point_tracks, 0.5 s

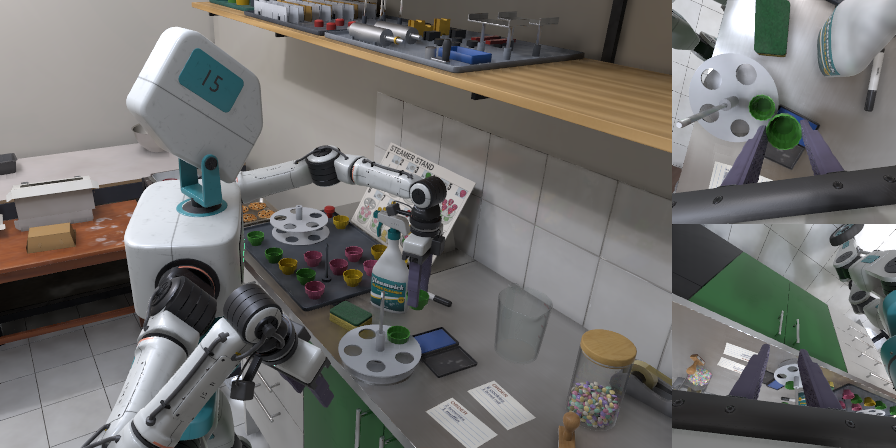R -38 274 965, 28 61 75, -81 -27 52, 44. L 190 165 1367, -3 90 44, 48 -37 79, 50. Base. Camera 878, 2 -90 -43
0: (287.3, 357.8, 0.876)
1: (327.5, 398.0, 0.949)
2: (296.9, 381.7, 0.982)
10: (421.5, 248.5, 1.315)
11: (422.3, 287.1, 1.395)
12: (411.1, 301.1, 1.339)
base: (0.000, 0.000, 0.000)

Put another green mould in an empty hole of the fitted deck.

0: (287.2, 357.9, 0.876)
1: (327.5, 398.0, 0.949)
2: (296.9, 381.7, 0.982)
10: (410.7, 278.7, 1.242)
11: (415.3, 319.7, 1.314)
12: (398.0, 332.0, 1.272)
